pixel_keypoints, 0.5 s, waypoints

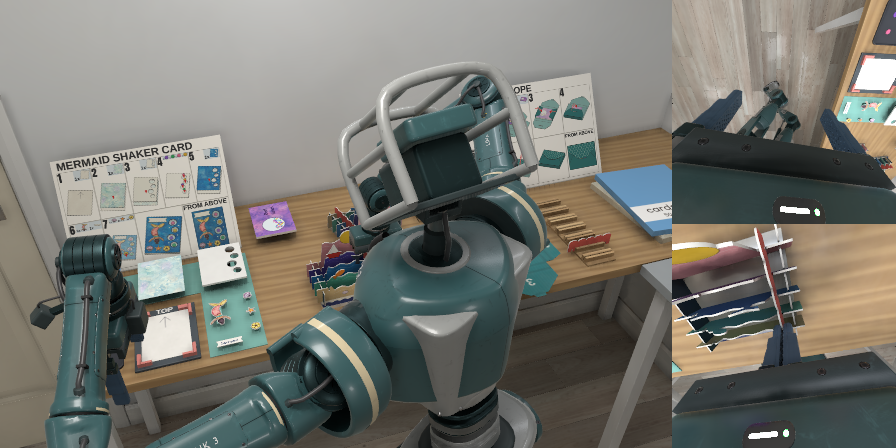R 93 104 1421, 4 80 59, 96 -20 21, 2. L -313 212 918, 4 80 60, -9 -60 80, 110. Base. Camera 1005, -4 -80 -60

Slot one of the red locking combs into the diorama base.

R538508503535569504542567502 L273623500301660500285760500 B500500500
